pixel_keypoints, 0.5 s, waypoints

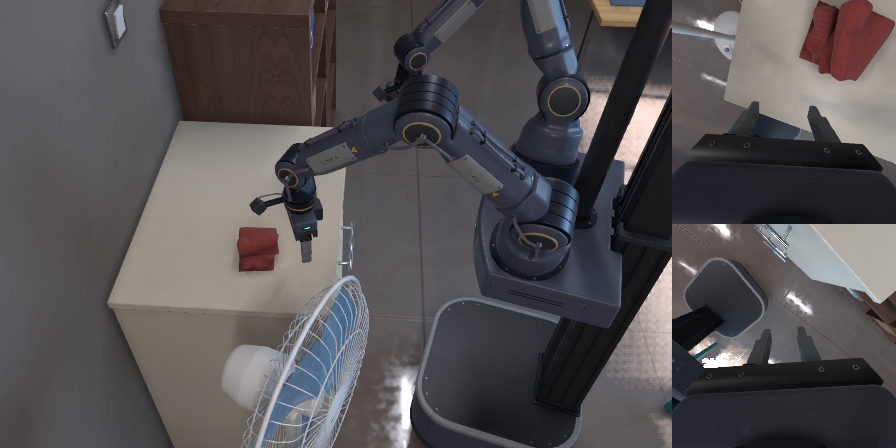R 173 -238 1562, 0 69 73, -62 -57 54, 36. L -74 43 1337, 0 69 72, -26 -70 67, 70. Base. Camera 1323, 0 -69 -73

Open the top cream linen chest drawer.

R571328521567395518550379512 L451462507443498507466543506 B500500500
